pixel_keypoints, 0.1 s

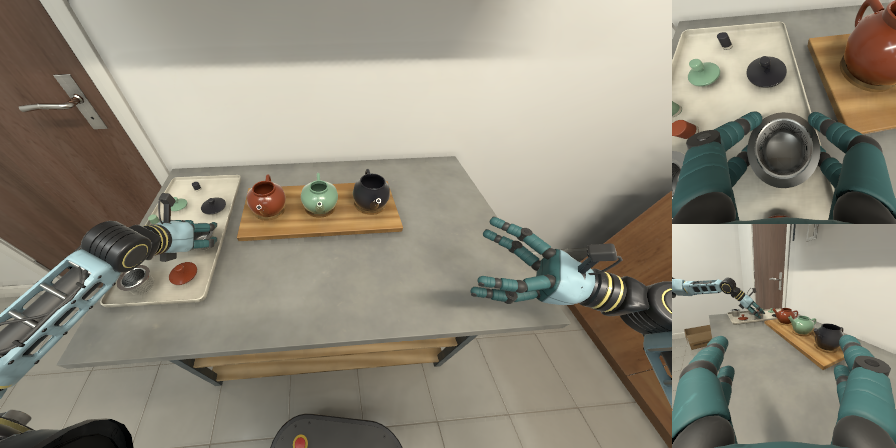R 267 56 441, -88 -30 38, 47 -71 53, 112, tips 19 -66 131, 19 66 131, -19 66 131, -19 -66 131. L -343 19 639, 8 -8 99, 99 8 -7, 47, tips 19 32 131, 19 -30 131, -19 -34 131, -19 33 131. Base. Camera 531, 0 -67 -74

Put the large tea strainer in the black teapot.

R735586501 L329518499373510500356508498t500495499i500507498m500511498r500489498
